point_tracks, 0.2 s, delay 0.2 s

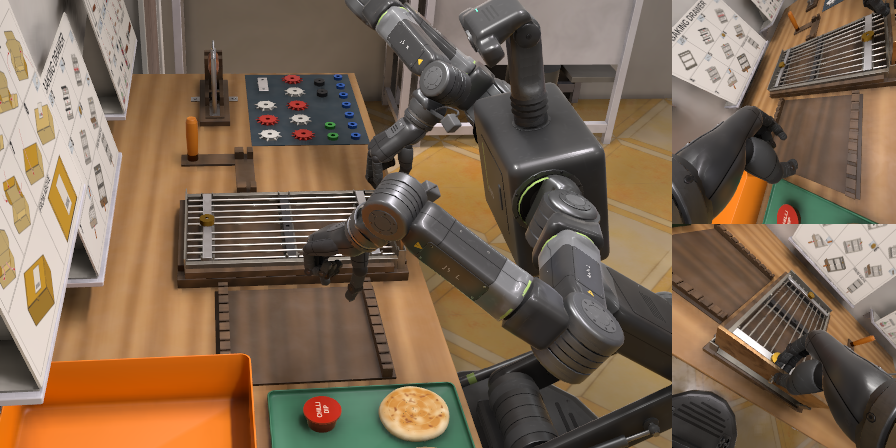R 103 -63 1717, 4 84 55, -98 14 -14, 2, tips 16 39 125, 24 56 125, 6 55 125, -10 43 56, -22 42 50. L 3 92 1395, -5 84 54, 72 41 -56, 21, tips 15 -21 124, 15 -72 126, 6 -44 74, -10 -40 66, -21 -39 60. Base. Camera 1803, 5 -84 -54
0: (389.5, 131.7, 1.652)
1: (395.9, 188.4, 1.719)
2: (384.6, 189.9, 1.716)
3: (0.016, 0.039, 0.125)
4: (0.024, 0.056, 0.125)
5: (0.006, 0.055, 0.125)
6: (-0.010, 0.043, 0.056)
7: (-0.022, 0.042, 0.050)
10: (341.0, 217.2, 1.330)
11: (347.0, 290.0, 1.384)
12: (327.1, 277.9, 1.407)
13: (0.015, -0.021, 0.124)
14: (0.015, -0.072, 0.126)
15: (0.006, -0.044, 0.074)
16: (-0.010, -0.040, 0.066)
17: (-0.021, -0.039, 0.060)
base: (0.000, 0.000, 0.000)

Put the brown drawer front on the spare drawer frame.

0: (392.1, 135.6, 1.658)
1: (396.5, 192.3, 1.724)
2: (386.1, 193.6, 1.721)
3: (0.017, 0.050, 0.122)
4: (0.023, 0.052, 0.124)
5: (0.006, 0.048, 0.121)
6: (-0.010, 0.043, 0.055)
7: (-0.021, 0.041, 0.051)
10: (341.0, 217.2, 1.330)
11: (346.9, 290.1, 1.384)
12: (326.9, 277.9, 1.407)
